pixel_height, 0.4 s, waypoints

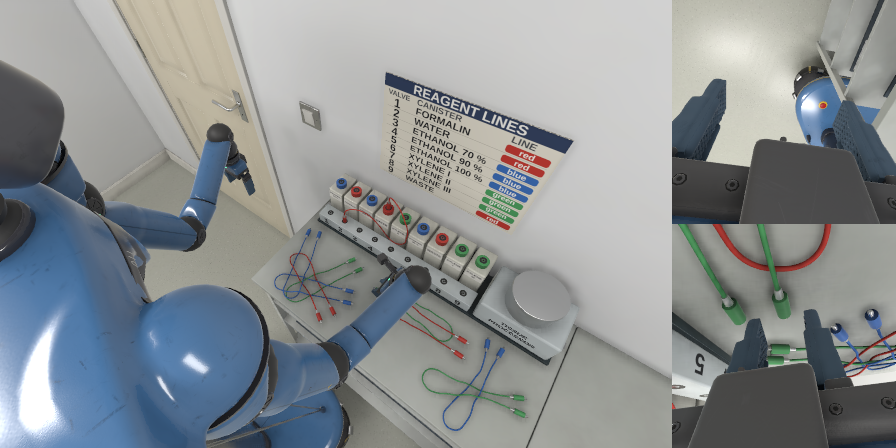R 80 1023 456, -36 88 30, -64 0 -76, 34. L -396 903 816, 0 100 0, 78 0 -62, 94. Base. Camera 1065, -5 82 57, 100 6 0

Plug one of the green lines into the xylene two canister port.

R379290016500501500501 B500500500
